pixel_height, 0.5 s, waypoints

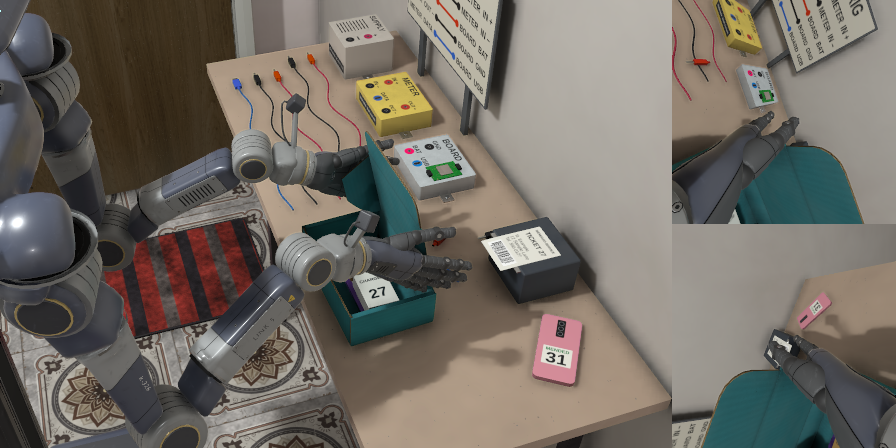R 128 942 1019, 38 8 92, 77 52 -36, 49, tips 70 87 87, 35 146 93, 6 157 98, -23 148 94, -50 124 81. L 89 939 1119, 90 7 -44, -34 -52 -79, 49, tips 69 -87 87, 34 -146 93, 6 -157 97, -22 -146 96, -50 -125 79. Base. Camera 1118, 0 68 73, 100 0 0

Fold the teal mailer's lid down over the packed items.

R392231165509489464501t499499501r500500500l501498504 L370195166517510467502t500501502i500500500m500500500r500498498l501502504 B500500500
